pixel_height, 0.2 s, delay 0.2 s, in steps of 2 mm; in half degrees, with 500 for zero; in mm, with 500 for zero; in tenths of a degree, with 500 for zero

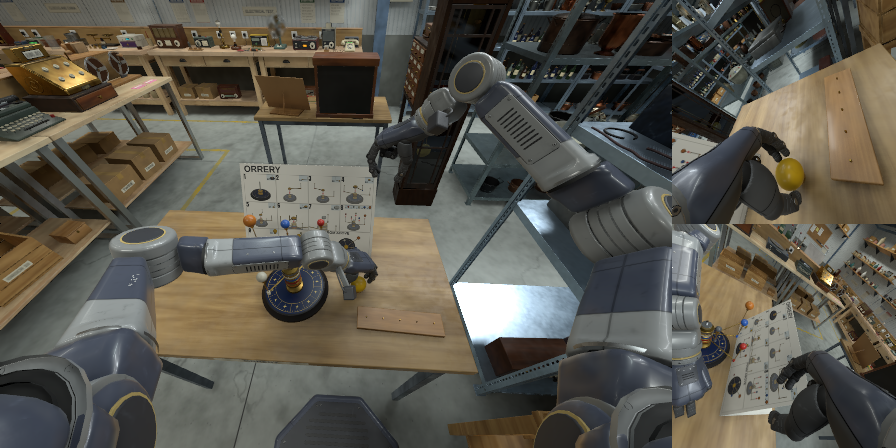R 123 310 463, 0 100 0, -87 0 49, 38, tips 15 20 124, 24 73 125, 6 73 125, -10 40 66, -21 39 60. L 65 588 325, 0 100 1, -89 0 -45, 49, tips 15 -15 124, 24 -79 125, 6 -79 125, -10 -40 66, -21 -39 60. Base. Camera 1483, 0 73 69, 100 0 0

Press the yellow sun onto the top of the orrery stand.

R386173586500500500499t500499500i500500500m500500500r500500500l500500500 L358281447500500500487t500496500i500507500m500507500r500500500l500500500 B500500500
